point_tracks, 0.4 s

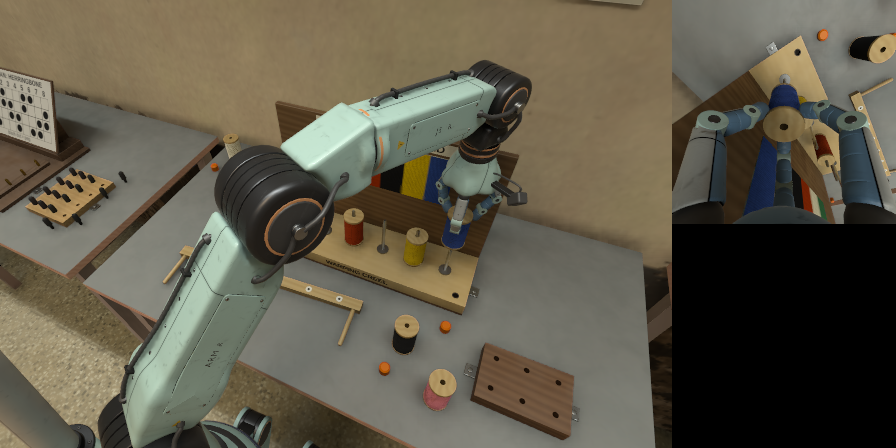R 235 -15 716, 7 66 75, -99 10 0, 40, tips 0 -28 146, 24 14 146, -25 14 146. Base. Camera 753, -4 -66 -75
0: (472.3, 166.0, 0.626)
1: (474.9, 213.3, 0.716)
2: (443.6, 216.5, 0.716)
3: (0.000, -0.028, 0.146)
4: (0.024, 0.014, 0.146)
5: (-0.025, 0.014, 0.146)
base: (0.000, 0.000, 0.000)

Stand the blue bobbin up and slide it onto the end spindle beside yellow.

0: (471.4, 168.7, 0.630)
1: (470.2, 215.8, 0.720)
2: (446.9, 218.2, 0.720)
3: (0.000, -0.018, 0.143)
4: (0.011, 0.007, 0.141)
5: (-0.012, 0.007, 0.141)
